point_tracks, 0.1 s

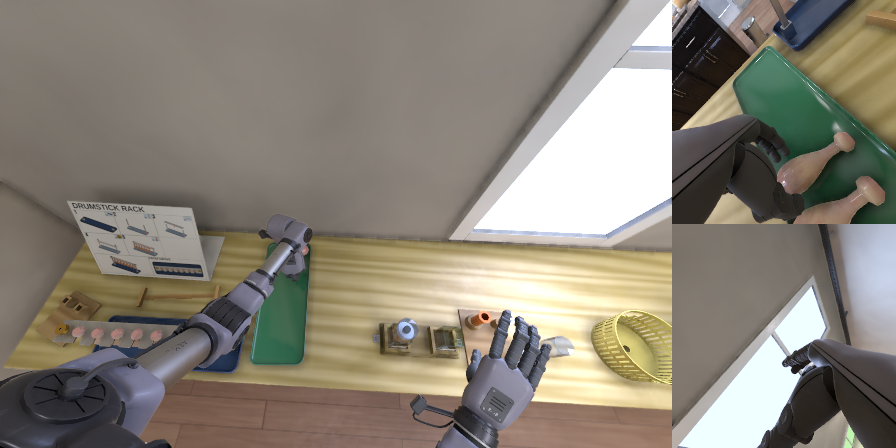R 296 215 484, 53 -36 77, 25 -80 -55, 96, tips 15 -12 123, 26 105 124, 5 106 125, -16 106 122, -40 102 103. L -155 148 956, 11 18 98, -3 -98 18, 51, tips 15 -13 124, 23 -80 126, 5 -80 125, -11 -40 66, -27 -38 59. Base. Camera 938, 0 -54 -84
0: (487.4, 392.5, 0.392)
1: (475.8, 353.6, 0.516)
2: (511.8, 319.1, 0.452)
3: (0.015, -0.012, 0.123)
4: (0.026, 0.105, 0.124)
5: (0.005, 0.106, 0.125)
6: (-0.016, 0.106, 0.122)
7: (-0.040, 0.102, 0.103)
10: (283.5, 262.0, 0.839)
11: (293.4, 253.3, 0.963)
12: (293.4, 272.7, 0.950)
13: (0.015, -0.013, 0.124)
14: (0.023, -0.080, 0.126)
15: (0.005, -0.080, 0.125)
16: (-0.011, -0.040, 0.066)
17: (-0.027, -0.038, 0.059)
base: (0.000, 0.000, 0.000)

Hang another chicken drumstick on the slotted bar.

0: (487.6, 392.4, 0.392)
1: (475.9, 353.5, 0.516)
2: (511.9, 319.0, 0.452)
10: (284.8, 262.3, 0.855)
11: (294.3, 253.6, 0.979)
12: (294.3, 272.7, 0.966)
13: (0.015, -0.014, 0.124)
